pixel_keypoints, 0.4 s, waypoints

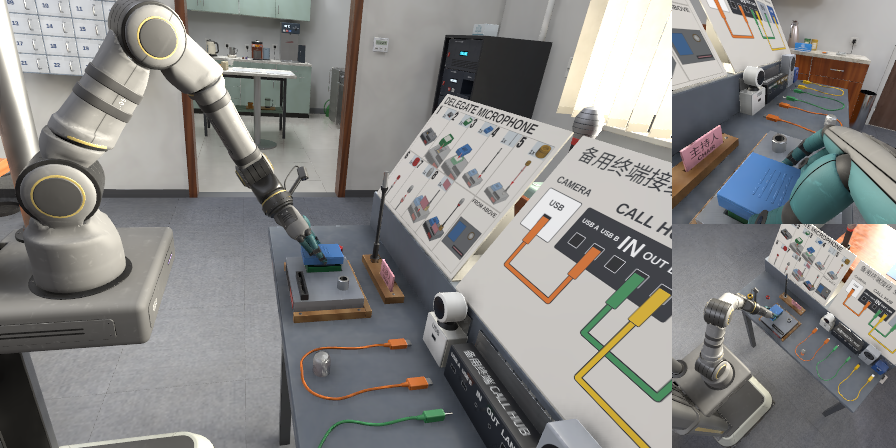R -31 57 818, 55 69 47, 22 42 -88, 34, tips 13 6 105, 12 68 105, 5 38 53. Base. Camera 1266, 8 -90 -42

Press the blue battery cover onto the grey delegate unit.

R449483504483538496487552512t501528496i503474494m500500500
